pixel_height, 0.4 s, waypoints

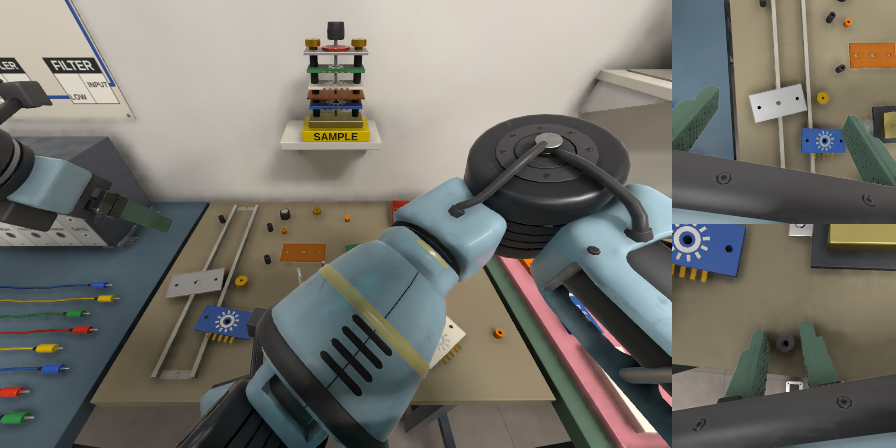R -100 419 115, -14 86 49, 96 0 28, 28. L -299 225 259, 12 87 48, 97 0 -25, 110. Base. Head 0 43. Camera 440, 0 68 73, 100 0 0

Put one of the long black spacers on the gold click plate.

R269373021500500500472 L125215215 B500500500 E500500
